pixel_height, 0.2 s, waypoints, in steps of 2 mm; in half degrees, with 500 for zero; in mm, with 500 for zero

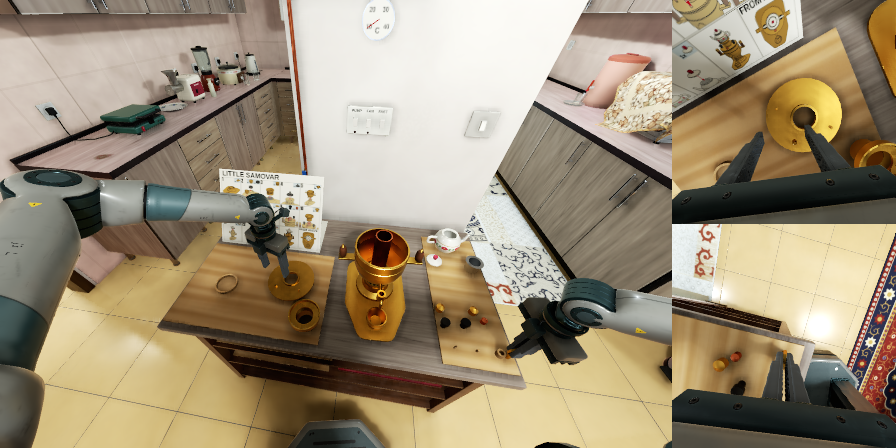R 474 656 210, 1 100 0, -5 0 -100, 5. L -208 641 466, 0 100 0, 88 0 -47, 74. Camera 1514, 0 68 73, 100 0 0

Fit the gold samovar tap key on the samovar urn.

R519343450500500500495 L275267436
